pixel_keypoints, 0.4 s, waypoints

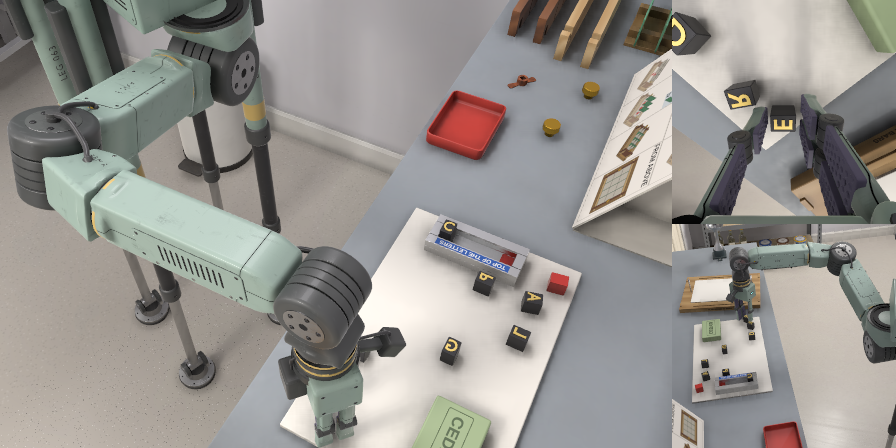R -9 223 783, 1 64 77, 33 72 -61, 32. Base. Camera 786, 0 -64 -77

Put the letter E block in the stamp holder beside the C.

R490708500486760495496804505
